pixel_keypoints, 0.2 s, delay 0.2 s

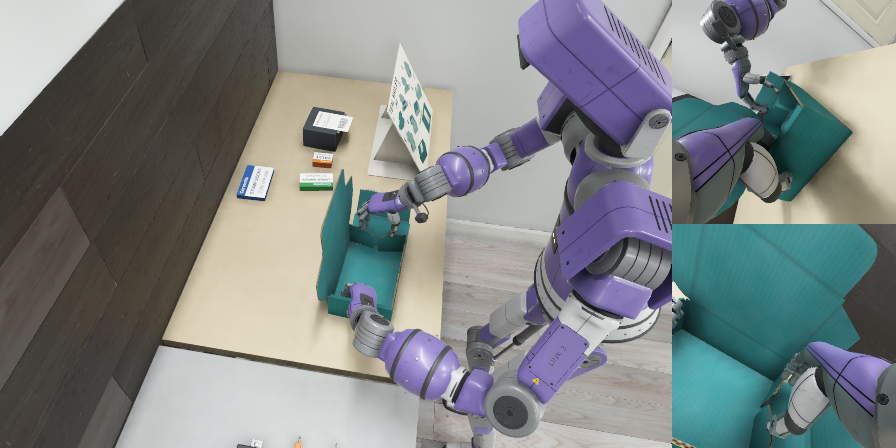R 111 14 1388, -5 65 76, -95 -27 16, 55, tips 15 14 125, 21 85 125, 4 83 125, -12 84 122. L 36 205 1278, -40 34 85, -24 86 -45, 4, tips 15 -40 120, 21 -58 123, 4 -60 123, -13 -62 122. Base. Camera 1147, 1 -65 -76

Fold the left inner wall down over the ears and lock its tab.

R547464505557516504526504505t502496500i501498500m500500500r500500500 L535615499512635501513625498t503483493i499517493m501509497r501507498 B500500500
